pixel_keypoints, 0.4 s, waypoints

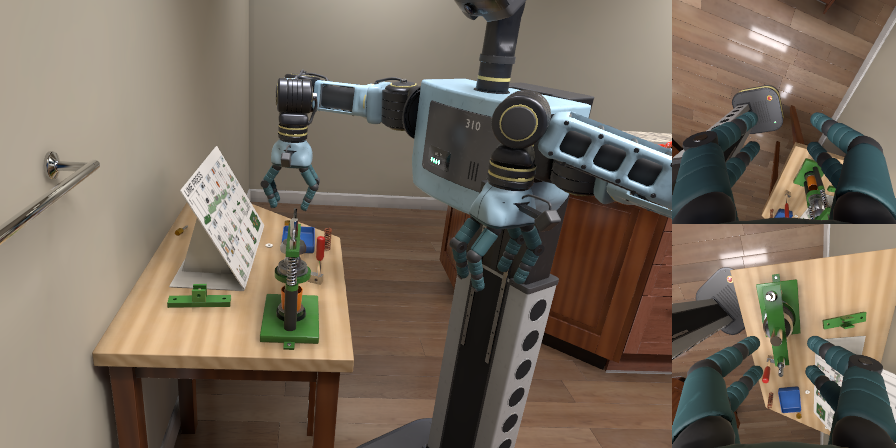R -98 -51 1122, -7 91 40, -100 -9 3, 48, tips 19 -33 131, 19 32 131, -19 33 131, -19 -32 131. L 223 69 751, -6 92 39, -93 10 -36, 54, tips 18 35 131, 19 -35 131, -19 -36 131, -19 35 131. Base. Camera 1455, 6 -92 -39

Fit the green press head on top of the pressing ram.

R414370513427456497401445527t500500500i500501500m500501500r500500500 L669453500632575500674565500i500500500m500501500r500500500 B500500500
